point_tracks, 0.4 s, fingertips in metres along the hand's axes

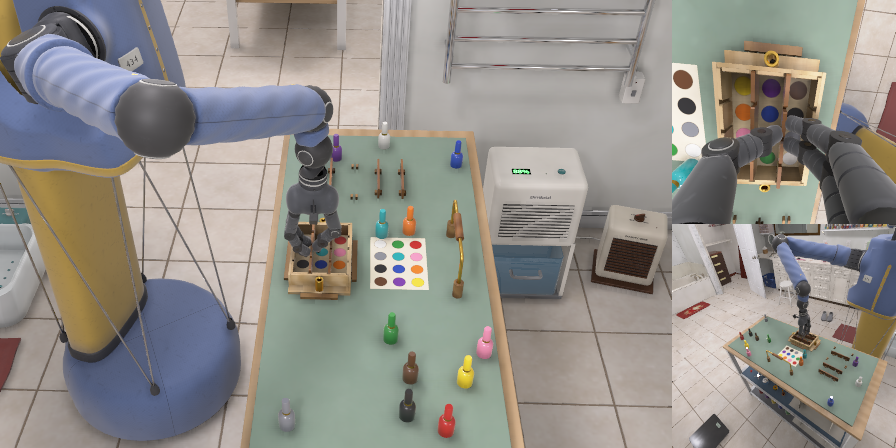R -55 45 1838, -4 74 67, -100 -4 -2, 0, tips 0 -13 176, 15 10 178, -15 9 178. Base. Camera 1309, 0 -75 -66
0: (311.4, 202.2, 1.758)
1: (314.7, 243.3, 1.838)
2: (305.8, 243.0, 1.838)
3 thumb: (0.000, -0.013, 0.176)
4 index: (0.015, 0.010, 0.178)
5 middle: (-0.015, 0.009, 0.178)
base: (0.000, 0.000, 0.000)

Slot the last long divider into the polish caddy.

0: (311.2, 205.9, 1.764)
1: (314.6, 246.7, 1.845)
2: (305.7, 246.4, 1.844)
3 thumb: (0.000, 0.001, 0.170)
4 index: (0.015, -0.001, 0.173)
5 middle: (-0.015, -0.003, 0.173)
